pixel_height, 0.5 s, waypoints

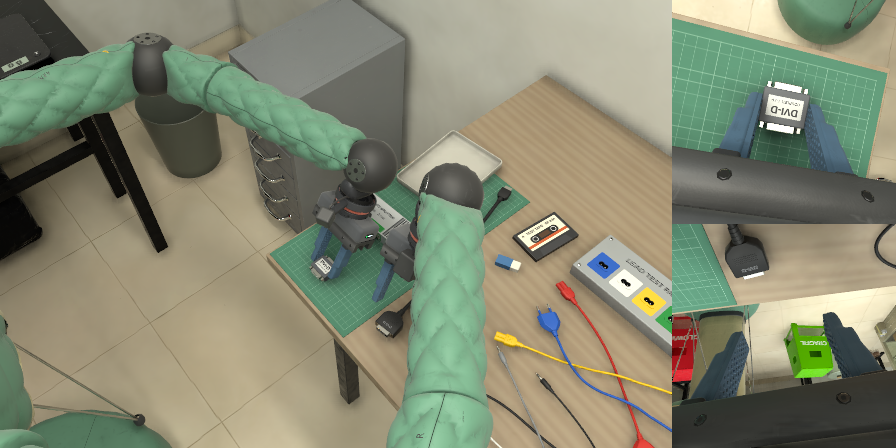R 48 906 513, -35 86 -36, 72 0 -70, 68. L -69 990 655, -39 87 -31, -62 0 78, 39. Camera 1009, -4 80 60, 100 5 0

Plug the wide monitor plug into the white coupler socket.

L326247069500485500490
